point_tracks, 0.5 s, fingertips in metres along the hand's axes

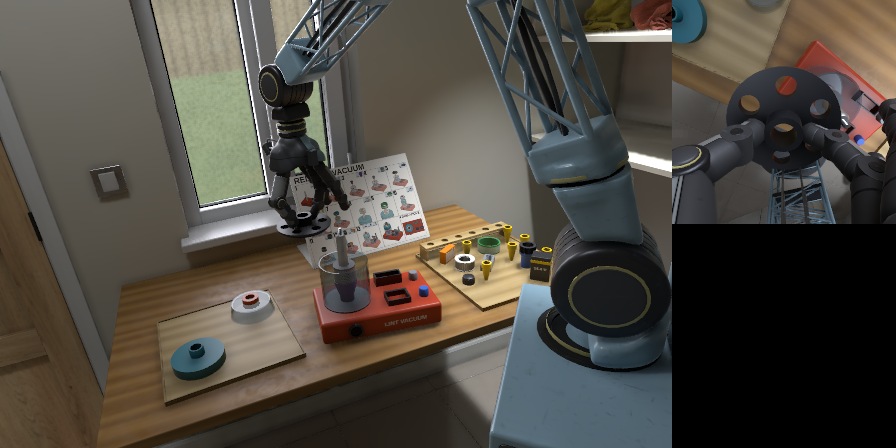R -73 -22 1013, 9 91 40, 72 -34 60, 33, tips 0 -30 176, 30 98 176, 0 27 177, -30 98 176. Base. Camera 699, -10 -91 -40
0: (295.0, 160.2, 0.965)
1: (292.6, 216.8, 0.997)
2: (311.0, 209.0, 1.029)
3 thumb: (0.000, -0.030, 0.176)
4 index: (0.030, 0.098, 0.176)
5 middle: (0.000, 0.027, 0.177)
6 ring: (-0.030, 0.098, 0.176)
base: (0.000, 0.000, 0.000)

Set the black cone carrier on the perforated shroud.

0: (318.9, 163.5, 0.980)
1: (318.4, 218.0, 1.017)
2: (331.6, 212.5, 1.038)
3 thumb: (0.000, -0.021, 0.173)
5 middle: (0.000, 0.013, 0.174)
